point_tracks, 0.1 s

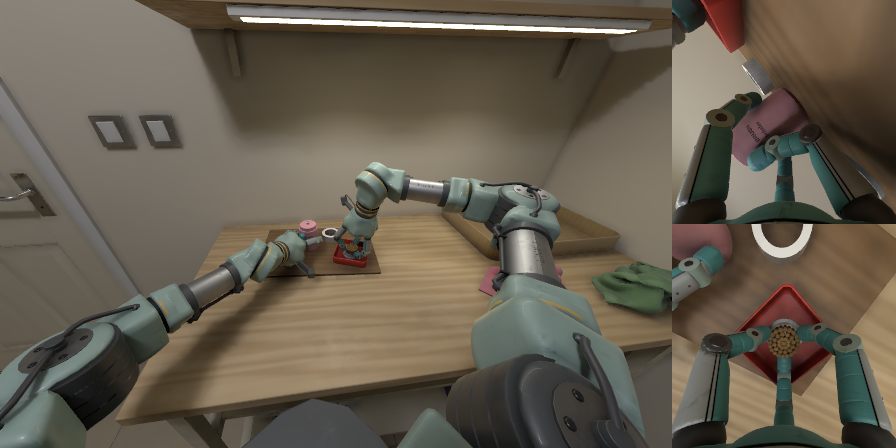R 49 71 678, -17 70 70, 98 10 14, 34, tips 0 -25 146, 22 12 146, -21 12 146. L -92 60 709, 33 -8 94, -16 98 14, 55, tips 0 -28 100, 34 -18 153, -35 -18 153. Base. Head -39 31. Camera 455, 0 -85 -52
0: (361.4, 218.5, 0.594)
1: (342.6, 245.8, 0.674)
2: (359.9, 247.4, 0.681)
3: (0.000, -0.025, 0.146)
4: (0.022, 0.012, 0.146)
5: (-0.021, 0.012, 0.146)
10: (285.7, 249.4, 0.596)
11: (304.4, 253.4, 0.715)
12: (307.7, 230.5, 0.704)
13: (0.000, -0.028, 0.100)
14: (0.034, -0.018, 0.153)
15: (-0.035, -0.018, 0.153)
base: (0.000, 0.000, 0.000)
head: (-0.685, 0.545)

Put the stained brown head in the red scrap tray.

0: (361.5, 218.9, 0.595)
1: (345.0, 246.4, 0.676)
2: (357.6, 247.6, 0.682)
3: (0.000, -0.017, 0.144)
4: (0.011, 0.006, 0.142)
5: (-0.012, 0.007, 0.143)
10: (285.8, 249.8, 0.598)
11: (304.7, 251.7, 0.715)
12: (307.3, 233.4, 0.707)
13: (0.000, -0.028, 0.101)
14: (0.037, -0.021, 0.152)
15: (-0.037, -0.021, 0.152)
